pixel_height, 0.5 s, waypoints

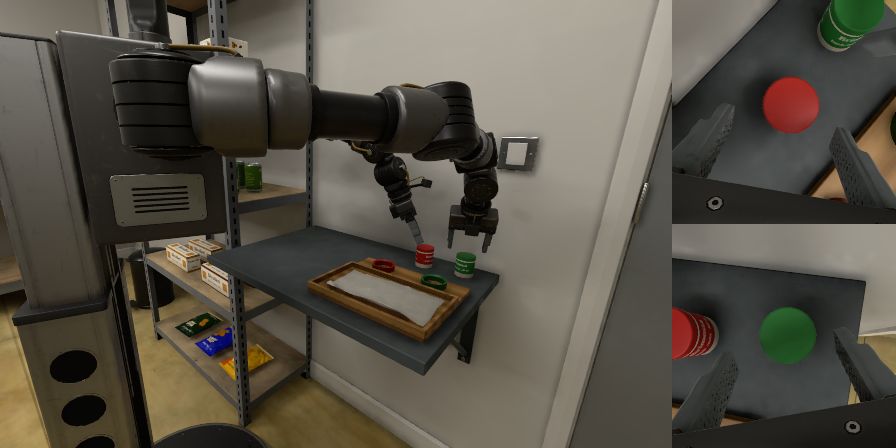R 367 281 814, 15 89 43, 94 0 -33, 78. L 253 282 902, 45 89 -8, -17 0 -99, 78. Base. Camera 377, 1 27 96, 100 -3 0

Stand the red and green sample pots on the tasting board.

R466259045500500500500 L424251044500500500500 B500500500
